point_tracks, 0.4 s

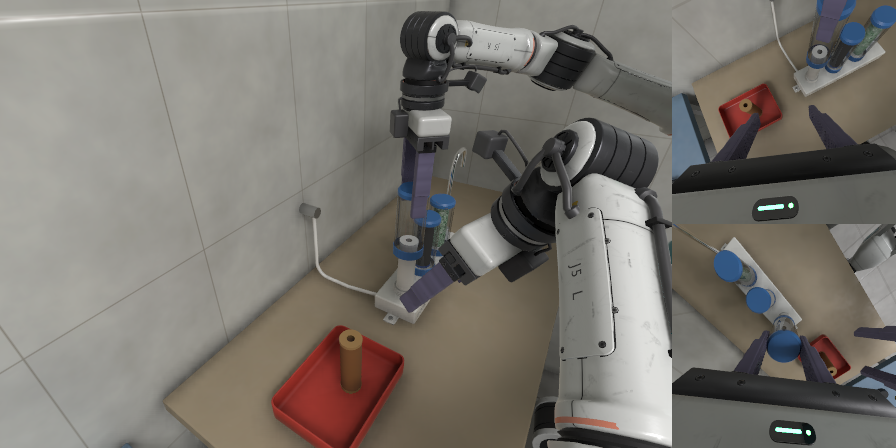R 135 -39 641, 3 85 53, 11 52 -84, 54. L 139 85 506, -27 52 81, 82 -32 48, 90. Base. Camera 549, -2 -85 -53
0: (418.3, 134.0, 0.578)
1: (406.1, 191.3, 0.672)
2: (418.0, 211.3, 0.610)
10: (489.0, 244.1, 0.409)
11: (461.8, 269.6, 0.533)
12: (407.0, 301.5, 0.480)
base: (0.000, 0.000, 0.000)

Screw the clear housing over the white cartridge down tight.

0: (415.0, 169.6, 0.610)
1: (404.5, 220.9, 0.700)
2: (414.2, 239.8, 0.646)
